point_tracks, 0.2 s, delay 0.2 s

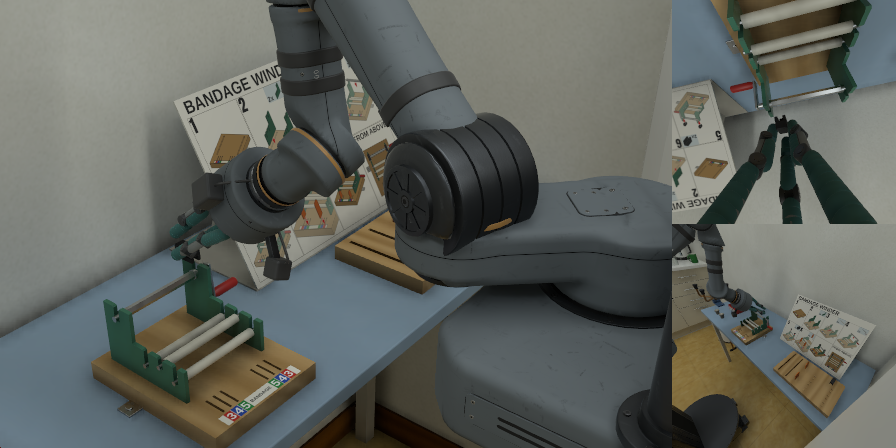R -193 23 1191, -60 33 73, -28 77 -58, 18. Base. Camera 766, 0 -87 -49
0: (233.2, 209.0, 1.103)
1: (190.3, 229.2, 1.202)
2: (179.1, 252.5, 1.180)
base: (0.000, 0.000, 0.000)

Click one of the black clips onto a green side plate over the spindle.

0: (170.6, 237.0, 1.040)
1: (128.4, 261.4, 1.135)
2: (121.3, 274.7, 1.123)
